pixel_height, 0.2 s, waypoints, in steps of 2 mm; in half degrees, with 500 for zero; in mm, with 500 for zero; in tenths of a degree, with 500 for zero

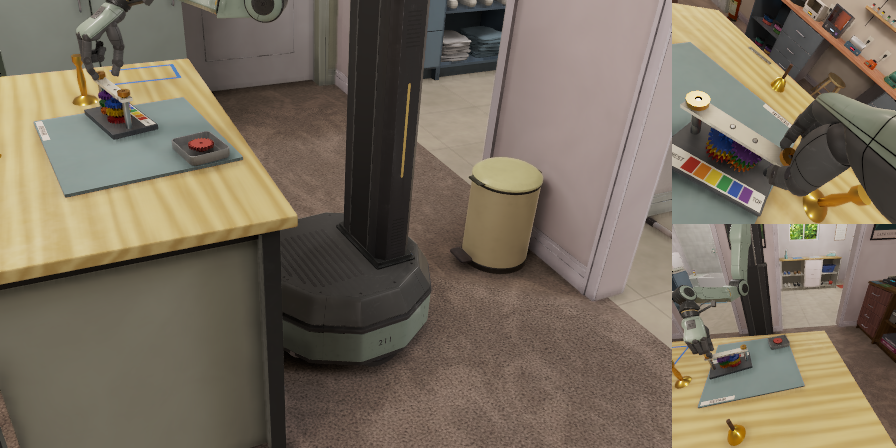R -580 551 1632, 4 100 -6, -79 -1 -62, 16, tips 22 34 148, 21 85 150, 8 52 90, -13 49 80. Base. Camera 1418, 1 52 85, 100 -2 0

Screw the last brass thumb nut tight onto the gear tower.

R101069433501500500502t497497500i500497499m500500500r500500500 B500500500
